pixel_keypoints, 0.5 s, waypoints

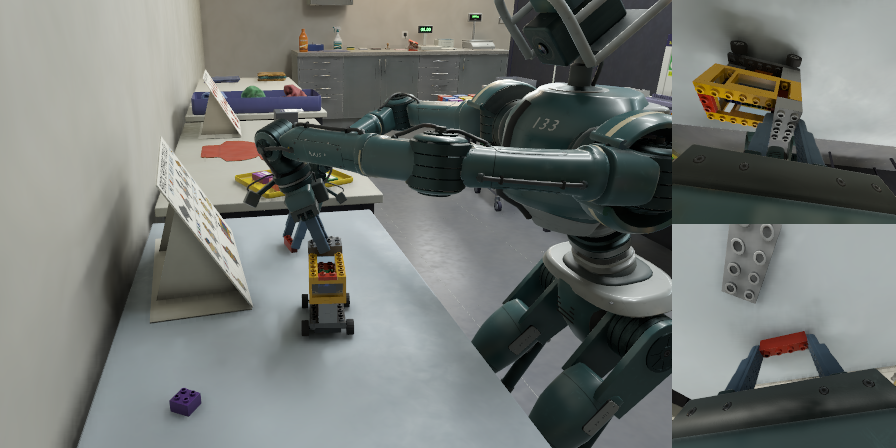R -108 36 1331, -32 92 21, 36 33 -87, 62. L -25 34 1015, 37 86 35, -5 -36 93, 30. Base. Camera 533, 0 -93 -36

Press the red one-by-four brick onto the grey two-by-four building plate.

R471454501452515498460530504 L463443501485525488486532515 B500500500
